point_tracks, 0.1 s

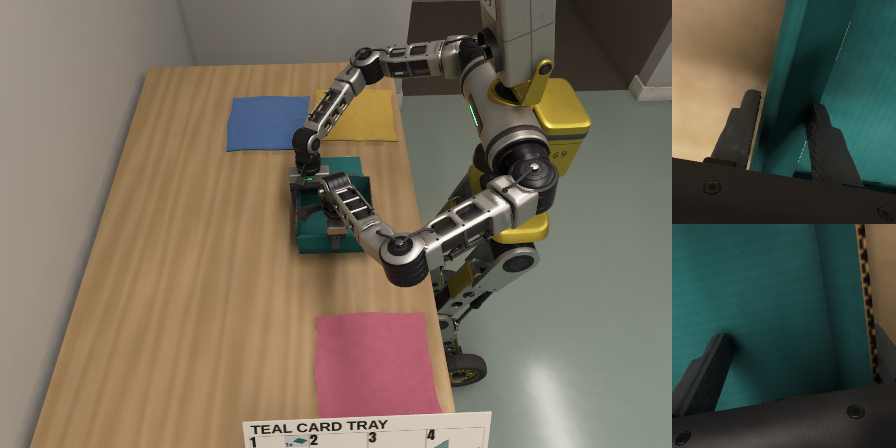R -70 -53 1451, 4 80 60, -100 6 -1, 81. L -2 38 1334, -1 60 80, -5 -80 60, 35. Base. Camera 1128, 0 -61 -79
0: (307.9, 169.1, 1.379)
1: (328.3, 203.8, 1.451)
2: (293.5, 205.8, 1.450)
10: (334.8, 209.3, 1.238)
11: (333.8, 228.9, 1.351)
12: (334.7, 245.7, 1.318)
base: (0.000, 0.000, 0.000)

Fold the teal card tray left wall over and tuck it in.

0: (308.8, 172.0, 1.388)
1: (328.0, 206.5, 1.462)
2: (293.6, 207.9, 1.459)
10: (334.5, 211.2, 1.242)
11: (334.0, 231.2, 1.354)
12: (334.9, 247.7, 1.321)
